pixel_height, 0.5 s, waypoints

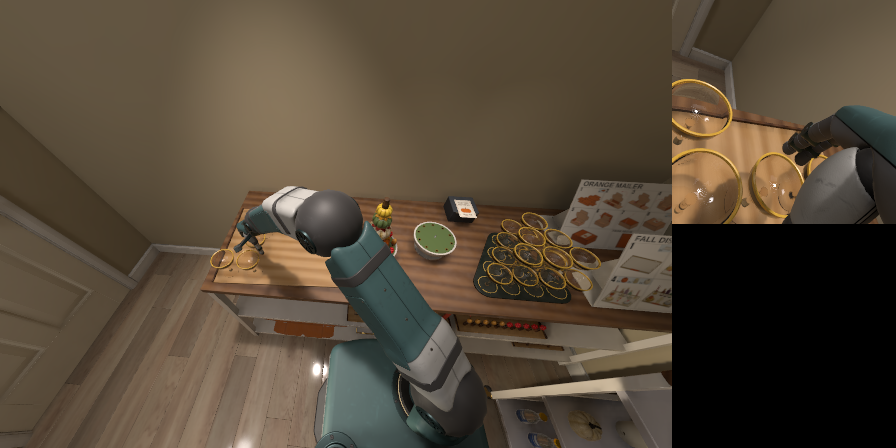R -307 678 474, -1 100 0, -72 0 70, 96, tips 15 -10 124, 22 103 125, 4 104 125. Base. Camera 858, 0 77 64, 100 0 0

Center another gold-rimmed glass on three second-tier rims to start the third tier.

R244253146500492499500t500500500i500500500m500500500 B500500500
